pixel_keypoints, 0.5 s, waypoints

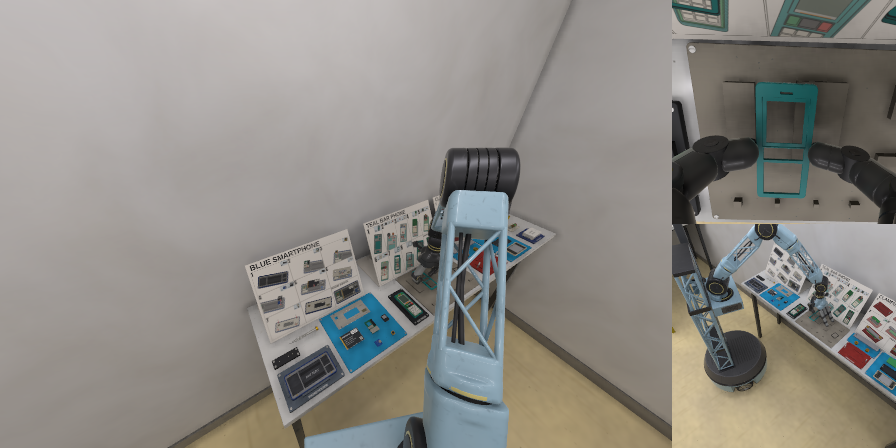R 403 245 1016, 0 82 57, 86 -29 41, 41, tips 0 -34 158, 30 121 161, 0 31 160, -30 119 162. Base. Camera 1635, 0 -83 -56

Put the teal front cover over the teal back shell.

R582573417572607425580599421t500502499i500500500m500498499r500502498 B500500500
